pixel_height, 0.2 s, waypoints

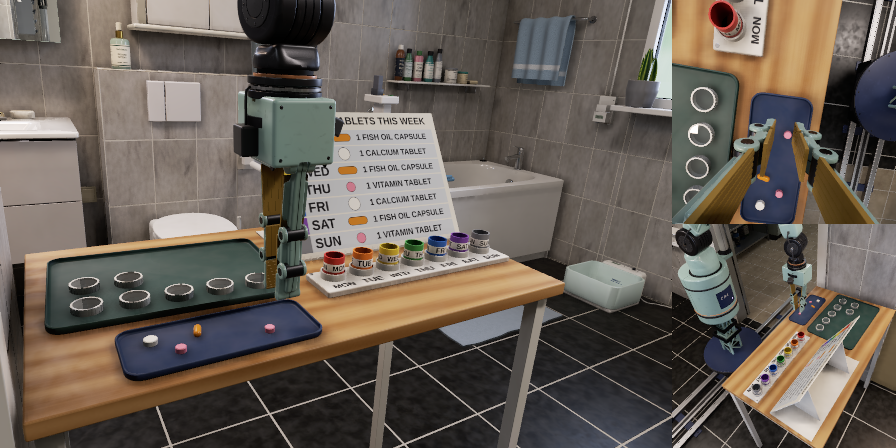R -58 275 623, 1 100 1, 50 1 -86, 27. Camera 356, 2 30 95, 100 -6 0

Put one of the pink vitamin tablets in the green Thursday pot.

R270293059498500501500
